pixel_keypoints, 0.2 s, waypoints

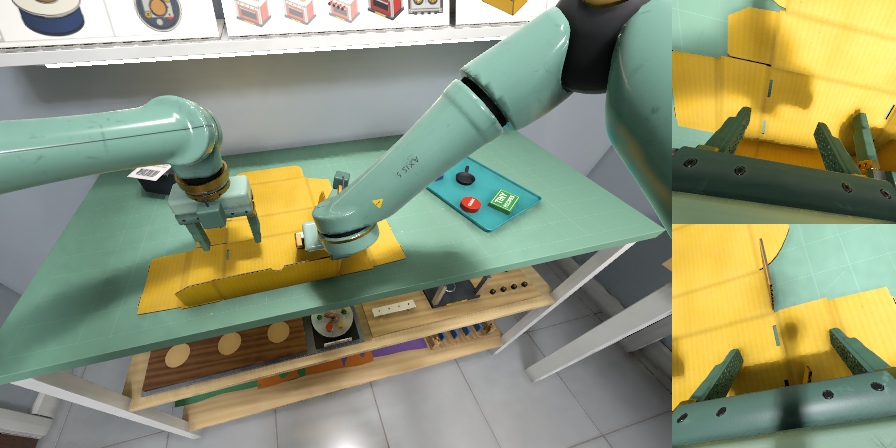R -11 32 554, -12 17 98, 98 -15 14, 110. L -190 27 485, 0 68 73, 98 -15 15, 80. Base. Head -11 46. Camera 438, 0 -70 -72

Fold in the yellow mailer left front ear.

R500517515463533514522518512 L333447379397521409335535406 B500500500
